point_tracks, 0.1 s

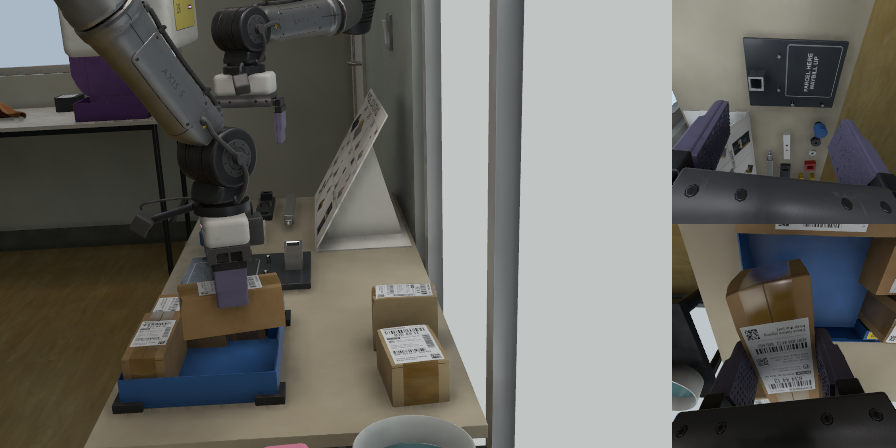R -136 82 982, 5 95 29, -23 -27 93, 54. L -146 -148 1291, 5 96 26, -99 1 13, 94. Base. Camera 496, -5 -96 -29
0: (220.0, 196.2, 0.947)
1: (231.8, 297.3, 0.948)
2: (225.7, 277.0, 1.017)
10: (242.7, 62.1, 1.260)
11: (215.3, 135.8, 1.298)
12: (281.6, 133.9, 1.283)
base: (0.000, 0.000, 0.000)

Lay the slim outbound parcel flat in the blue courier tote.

0: (209.6, 200.1, 0.935)
1: (217.4, 302.4, 0.937)
2: (220.3, 281.7, 1.004)
10: (242.7, 62.1, 1.259)
11: (215.3, 135.8, 1.298)
12: (281.6, 133.9, 1.283)
